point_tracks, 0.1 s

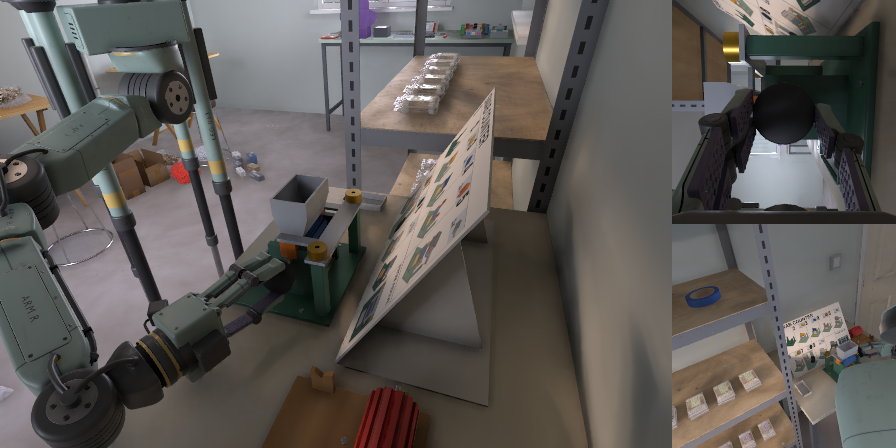R -95 83 536, 65 -44 62, 5 84 54, 50. Base. Camera 435, -5 -84 -54
0: (191.6, 335.4, 0.461)
1: (263.3, 262.8, 0.517)
2: (270.5, 300.5, 0.555)
base: (0.000, 0.000, 0.000)

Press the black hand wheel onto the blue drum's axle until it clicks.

0: (193.9, 334.2, 0.463)
1: (265.7, 265.0, 0.521)
2: (271.7, 296.8, 0.553)
